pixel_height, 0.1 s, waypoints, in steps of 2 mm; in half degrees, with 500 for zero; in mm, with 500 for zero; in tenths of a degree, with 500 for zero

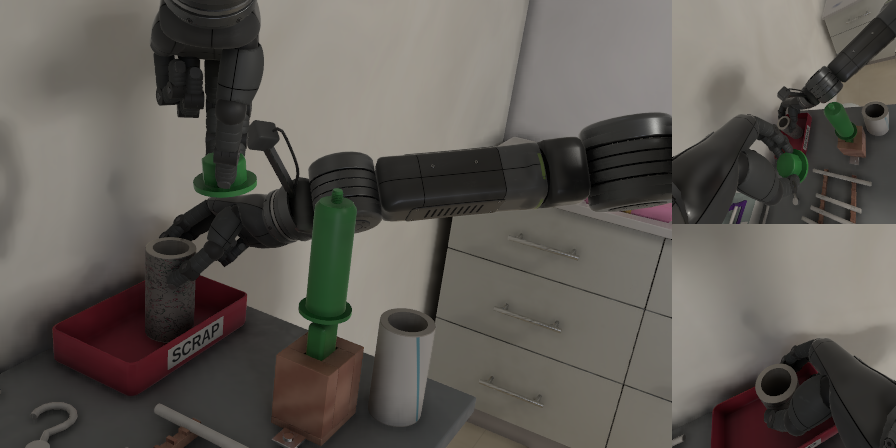R -145 394 795, -70 67 -25, -34 -1 94, 50, tips 16 12 124, 24 76 126, 6 77 125, -10 43 56, -22 42 51. L -66 190 568, 0 100 0, 14 0 -99, 27, tips 15 -25 124, 24 -67 125, 7 -68 125, -10 -43 56, -22 -42 50. Base. Camera 1188, 4 38 92, 100 -10 0

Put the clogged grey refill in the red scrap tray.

R172262397500500499507t500496500i500503500m500503500r500500500l501499500 L224158499500500500485t500490498i498506498m499505498r500500500l501501501 B500500500
